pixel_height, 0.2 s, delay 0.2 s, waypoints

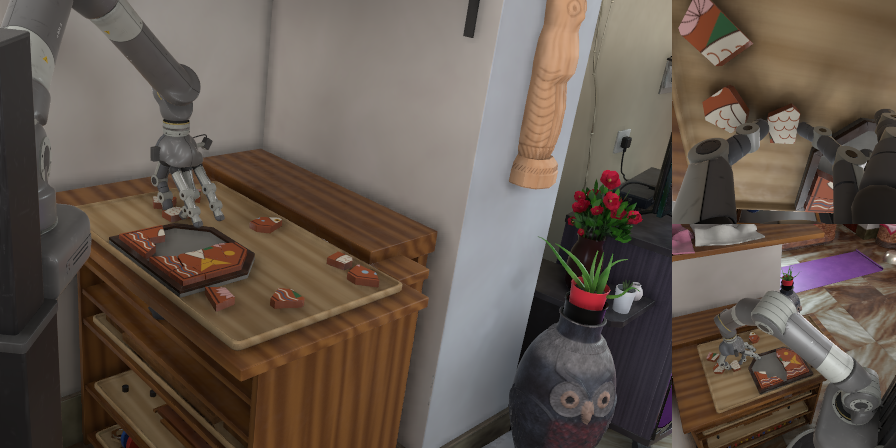R -303 670 1621, 3 100 -3, 74 -4 -67, 37, tips 0 -32 176, 30 118 162, 0 28 178, -30 117 163. Base. Camera 706, 4 38 92, 99 -10 0

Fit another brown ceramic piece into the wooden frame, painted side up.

R175200051500500500486t500503499i500495504m500496499r500496503 B500500501
